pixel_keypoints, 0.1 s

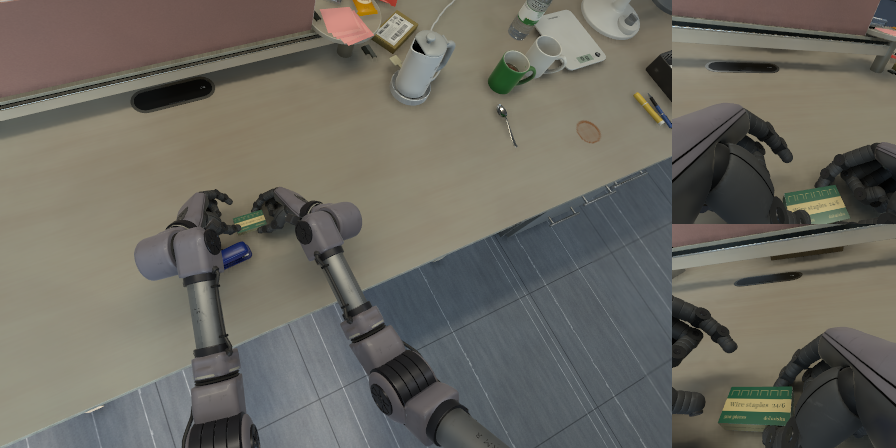R -172 -11 980, -74 45 50, -23 -87 44, 19, tips 14 23 124, 22 70 125, 5 44 69, -11 40 61, -27 38 55. L -226 -19 923, 50 11 86, 45 81 -37, 31, tips 15 -15 124, 23 -78 126, 5 -44 74, -11 -40 66, -27 -38 60. Base. Camera 929, 16 -38 -91

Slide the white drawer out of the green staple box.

R459450501423494504423481498t502508499i499493499m500500497r500501497l500500498 L355470515403499512394467515t500501500i500500500m500500500r500500500l500500499 B500500500
